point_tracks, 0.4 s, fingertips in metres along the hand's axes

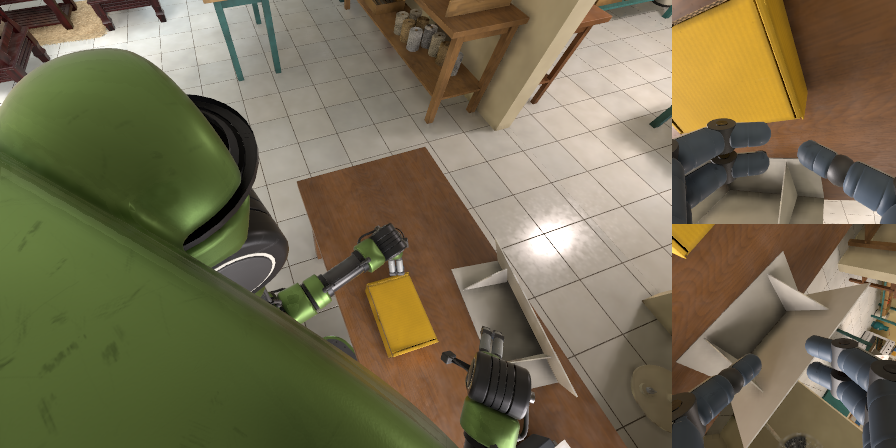R 346 281 647, 47 -15 87, 14 -96 -25, 34, tips 0 -26 146, 12 25 147, -12 25 147. L 201 130 909, 29 62 73, 12 -78 62, 18, tips 0 18 128, 12 -17 130, -12 -17 130. Base. Camera 1810, 0 -48 -88
0: (484.8, 377.7, 0.543)
1: (482.2, 354.7, 0.654)
2: (488.6, 334.7, 0.641)
3 thumb: (0.000, -0.026, 0.146)
4 index: (0.012, 0.025, 0.147)
5 middle: (-0.012, 0.025, 0.147)
10: (392.2, 241.9, 0.821)
11: (397.2, 258.1, 0.920)
12: (397.3, 268.3, 0.897)
13 thumb: (0.000, 0.018, 0.128)
14 index: (0.012, -0.017, 0.130)
15 middle: (-0.012, -0.017, 0.130)
base: (0.000, 0.000, 0.000)

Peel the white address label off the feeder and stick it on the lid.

0: (504.0, 380.7, 0.533)
1: (514.0, 369.0, 0.625)
2: (535.4, 358.3, 0.596)
10: (392.2, 241.8, 0.821)
11: (397.2, 259.3, 0.918)
12: (397.3, 267.0, 0.900)
13 thumb: (0.000, 0.013, 0.128)
14 index: (0.012, -0.012, 0.130)
15 middle: (-0.012, -0.012, 0.130)
